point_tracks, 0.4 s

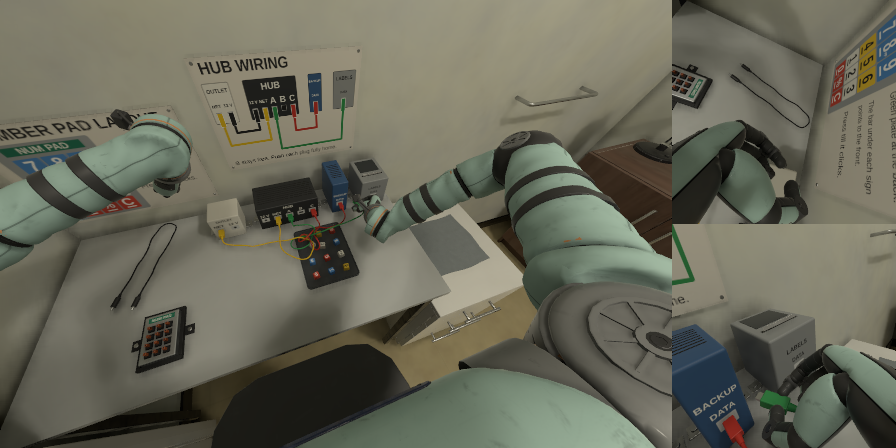R 71 -67 733, -60 -4 80, 70 -52 49, 5, tips 13 25 91, 15 47 94, 5 37 53. L -363 -114 517, -21 -41 89, 50 -82 -26, 8, tips 15 -24 91, 15 -54 91, 5 -36 62. Base. Head -19 48. Camera 617, 2 -62 -79
0: (385.0, 201.1, 0.637)
1: (354.1, 204.3, 0.727)
2: (359.0, 200.7, 0.739)
3: (0.013, 0.025, 0.091)
4: (0.015, 0.047, 0.094)
5: (0.005, 0.037, 0.053)
10: (151.1, 187.7, 0.411)
11: (179.7, 168.1, 0.514)
12: (175.9, 178.9, 0.521)
13: (0.015, -0.024, 0.091)
14: (0.015, -0.054, 0.091)
15: (0.005, -0.036, 0.062)
base: (0.000, 0.000, 0.000)
head: (-0.327, 0.830)

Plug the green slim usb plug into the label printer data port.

0: (389.6, 201.1, 0.637)
1: (360.8, 202.0, 0.735)
2: (365.3, 199.6, 0.743)
3: (0.014, 0.033, 0.087)
4: (0.017, 0.037, 0.088)
5: (0.005, 0.037, 0.054)
10: (151.0, 187.7, 0.411)
11: (179.7, 168.1, 0.513)
12: (175.9, 178.9, 0.521)
14: (0.015, -0.054, 0.092)
15: (0.005, -0.036, 0.063)
